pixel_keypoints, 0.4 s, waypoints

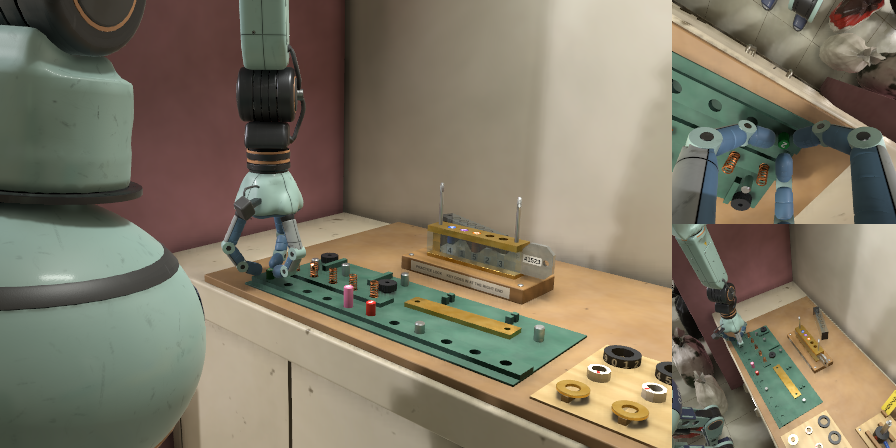R -94 70 988, -1 97 25, -71 -18 69, 22, tips 0 -18 133, 16 9 132, -17 10 133. Base. Camera 341, 1 -97 -26

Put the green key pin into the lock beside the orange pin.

R433456502440582507428575498t500506500i494497500m506496500 B500500500
